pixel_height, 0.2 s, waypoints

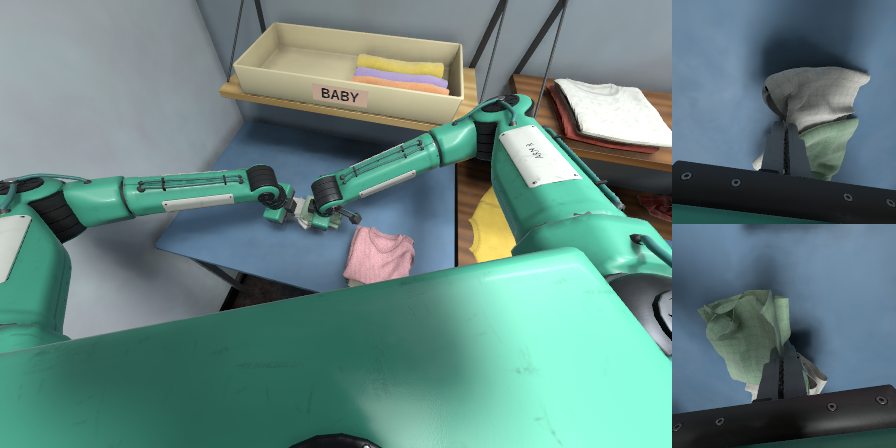R -47 631 381, -14 96 24, -25 20 -95, 2. L -149 625 391, 14 97 17, 27 -21 94, 3. Base. Camera 686, 0 87 50, 100 0 0

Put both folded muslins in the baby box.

R320218057501500499501 L289214064501500500501 B500500500
